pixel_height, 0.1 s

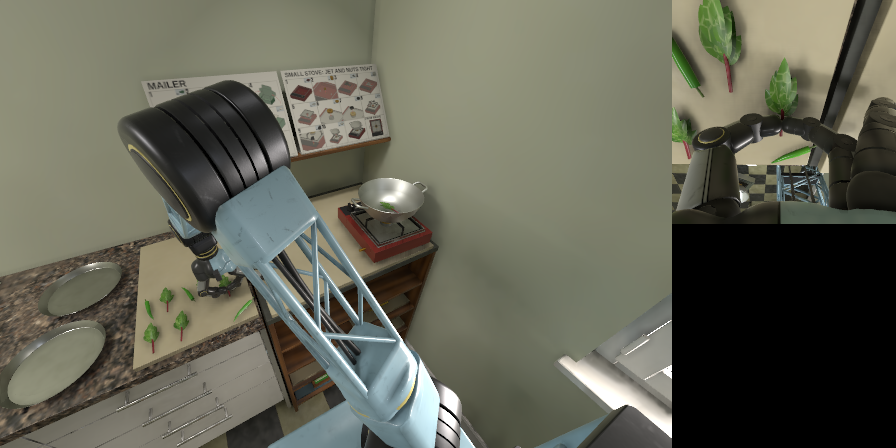R -349 682 508, 5 100 4, 85 -7 53, 0, tips 0 -14 158, 30 115 165, 0 7 160, -30 120 161. Camera 724, 0 63 78, 100 0 0

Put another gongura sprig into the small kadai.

R227286055500500500500t500505497i500499500m500492495r500492506
